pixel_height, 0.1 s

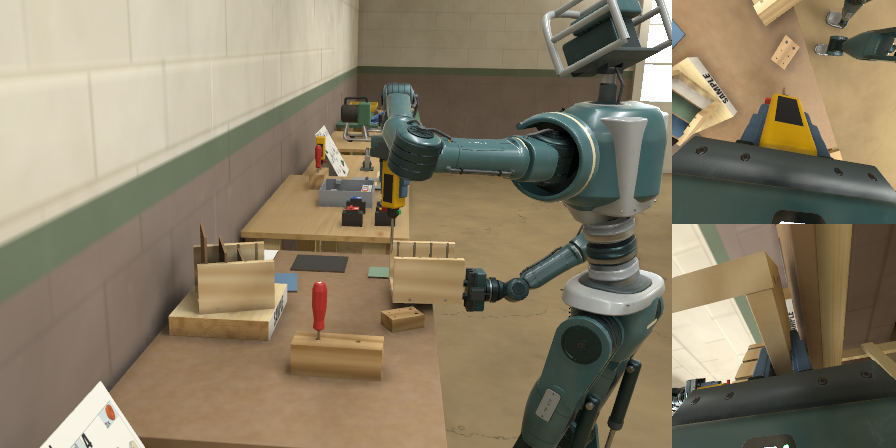R 293 650 1789, -100 0 -2, 0 100 -1, 18. L 136 325 1541, 0 100 0, 73 0 -68, 42. Base. Camera 680, 0 25 97, 100 -1 0

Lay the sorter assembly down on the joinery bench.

R438292018500500502482 L393189356500500500490 B500500500
